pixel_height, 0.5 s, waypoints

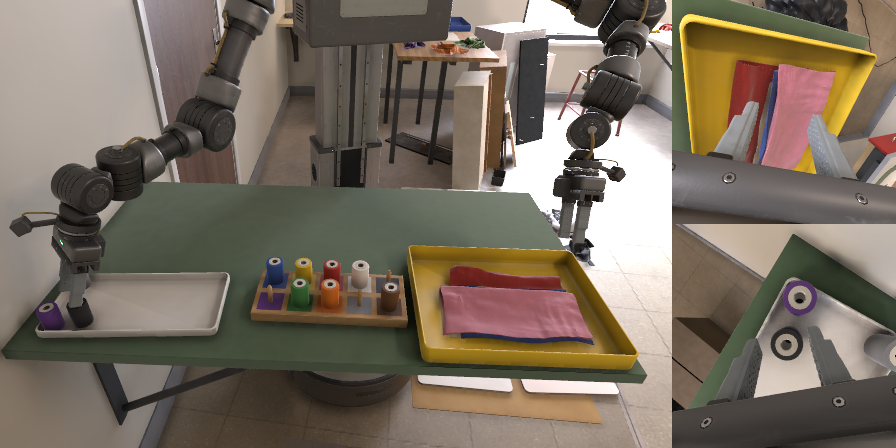R -489 580 628, -27 93 -26, -69 0 73, 47. L 493 526 759, -8 90 -44, -4 -44 -90, 50. Base. Camera 664, 1 55 83, 100 -1 0

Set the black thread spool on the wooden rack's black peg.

R077308041500500501500 L570234138 B500500500
